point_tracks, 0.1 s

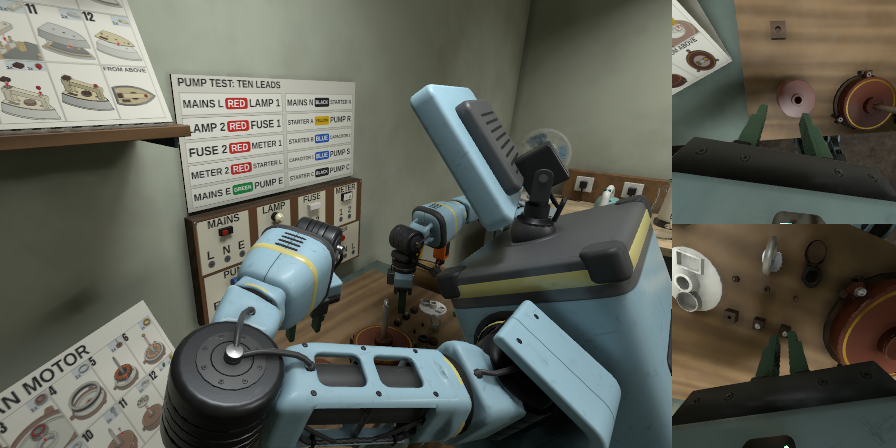R 187 238 1058, 0 94 34, -20 33 -92, 13. L -63 204 719, -15 84 52, 84 -17 51, 45. Base. Camera 651, 1 -94 -33
0: (403.3, 268.5, 1.017)
1: (400.8, 303.4, 1.073)
2: (400.3, 309.6, 1.043)
10: (309.4, 281.4, 0.656)
11: (317.2, 323.1, 0.736)
12: (287.2, 333.8, 0.702)
base: (0.000, 0.000, 0.000)

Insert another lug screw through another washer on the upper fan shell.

0: (402.8, 271.1, 1.022)
1: (400.3, 305.7, 1.077)
2: (399.8, 311.9, 1.047)
10: (309.3, 281.5, 0.656)
11: (317.1, 323.2, 0.736)
12: (287.1, 333.9, 0.702)
